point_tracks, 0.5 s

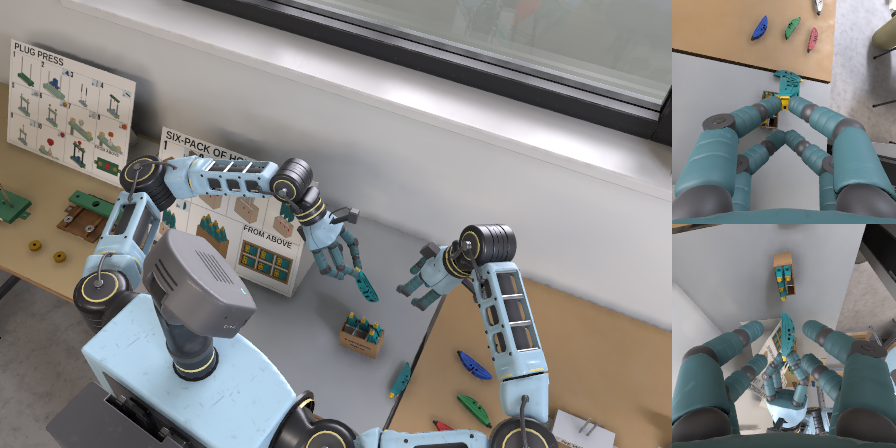R 150 114 1174, -40 37 84, -55 63 -54, 33, tips 18 -25 130, 19 24 131, -19 25 131, -19 -25 131. L 23 92 1266, 48 78 39, -32 57 -76, 3, tips 19 10 131, 19 -9 131, -19 -4 131, -19 7 131. Base. Camera 1290, 2 -64 -77
0: (450.9, 264.1, 1.074)
1: (422.2, 274.6, 1.189)
2: (408.3, 294.3, 1.160)
3: (0.018, -0.025, 0.130)
4: (0.019, 0.024, 0.131)
5: (-0.019, 0.025, 0.131)
6: (-0.019, -0.025, 0.131)
10: (317.0, 221.9, 1.219)
11: (344.8, 272.5, 1.257)
12: (348.4, 265.2, 1.275)
13: (0.019, 0.010, 0.131)
14: (0.019, -0.009, 0.131)
15: (-0.019, -0.004, 0.131)
16: (-0.019, 0.007, 0.131)
base: (0.000, 0.000, 0.000)

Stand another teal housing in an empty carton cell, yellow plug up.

0: (466.4, 243.1, 1.033)
1: (461.0, 274.0, 1.140)
2: (447.0, 295.0, 1.110)
3: (0.018, -0.026, 0.130)
4: (0.019, 0.025, 0.131)
5: (-0.019, 0.026, 0.131)
10: (339.4, 243.7, 1.195)
11: (354.4, 289.4, 1.264)
12: (349.6, 283.8, 1.278)
13: (0.019, 0.003, 0.128)
14: (0.019, 0.003, 0.125)
15: (-0.019, 0.008, 0.125)
16: (-0.019, -0.004, 0.125)
